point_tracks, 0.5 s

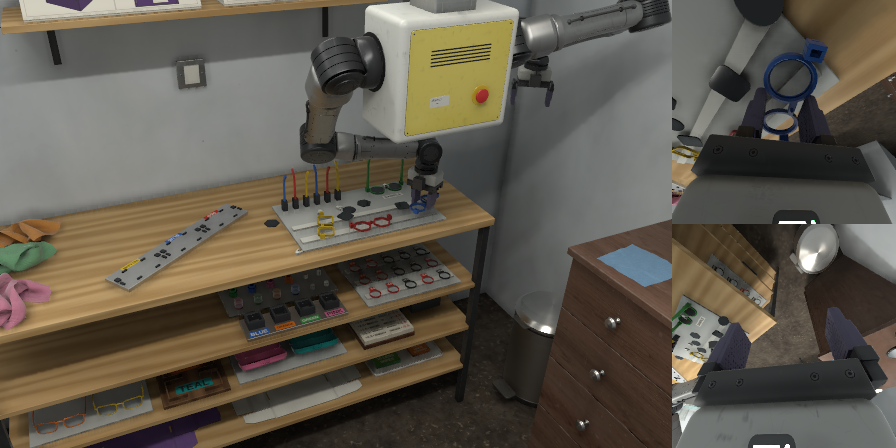R 606 -386 1936, -1 86 51, 98 10 -15, 94. L 267 -72 1894, 0 86 52, 81 31 -50, 41. Base. Camera 959, 0 -86 -51
0: (535.6, 61.2, 1.875)
1: (510.3, 98.2, 1.945)
2: (547.9, 100.6, 1.928)
10: (425.4, 164.0, 1.832)
11: (431.2, 202.4, 1.879)
12: (413.8, 196.7, 1.910)
base: (0.000, 0.000, 0.000)

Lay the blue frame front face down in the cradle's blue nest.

0: (535.4, 61.1, 1.875)
1: (510.1, 98.1, 1.945)
2: (547.8, 100.5, 1.928)
10: (383.9, 165.2, 1.799)
11: (389.7, 204.0, 1.848)
12: (373.8, 198.4, 1.876)
